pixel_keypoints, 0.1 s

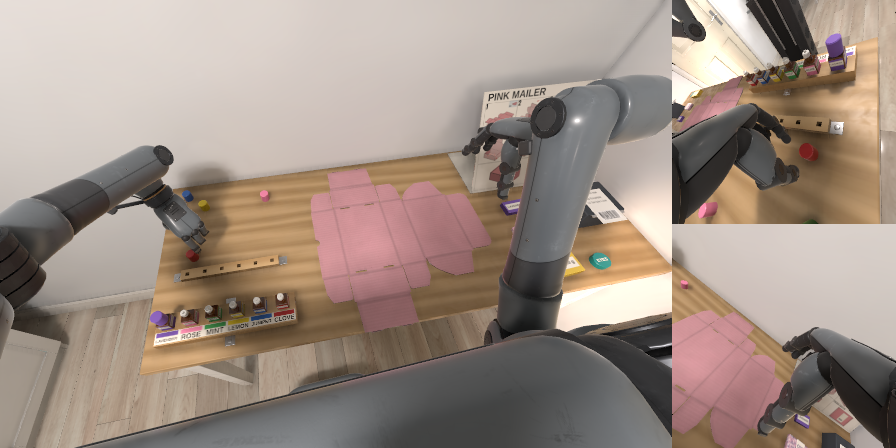R 291 -105 540, 0 56 83, -21 -81 54, 96, tips 17 -13 122, 29 106 123, 6 107 125, -18 107 121. L -385 47 751, -8 50 86, -82 -53 22, 21, tips 17 -20 123, 26 -72 126, 6 -44 75, -13 -40 66. Base. Camera 712, 0 -55 -83

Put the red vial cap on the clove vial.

R683336500 L337498508351526506360536508t500498500i500502499m500500499r500500500 B500500500
